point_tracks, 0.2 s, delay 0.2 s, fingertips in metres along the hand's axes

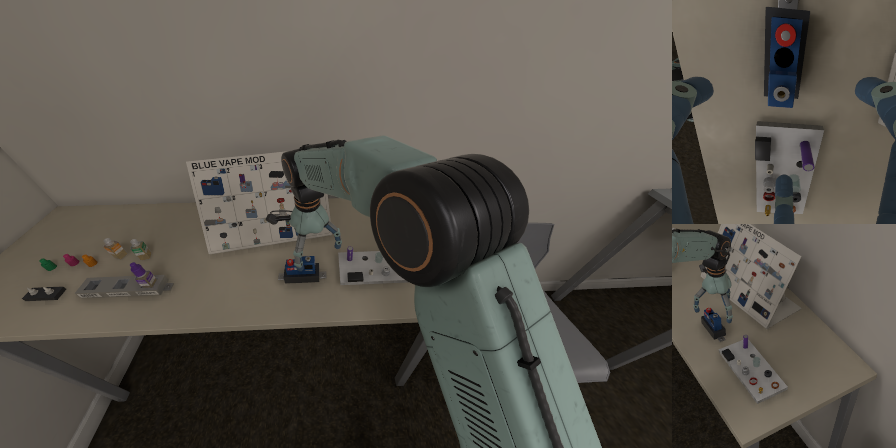R -66 64 686, 0 73 69, 38 -63 67, 123, tips 0 -69 147, 60 35 147, -60 35 147. Camera 1498, 0 -73 -69
0: (307.8, 213.2, 0.604)
1: (298.7, 265.6, 0.638)
2: (322.1, 229.3, 0.734)
3 thumb: (0.000, -0.069, 0.147)
4 index: (0.060, 0.035, 0.147)
5 middle: (-0.060, 0.035, 0.147)

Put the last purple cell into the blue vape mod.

0: (323.2, 208.3, 0.616)
1: (321.5, 257.5, 0.656)
2: (327.5, 226.8, 0.740)
3 thumb: (0.000, -0.060, 0.147)
4 index: (0.045, 0.026, 0.147)
5 middle: (-0.044, 0.026, 0.147)
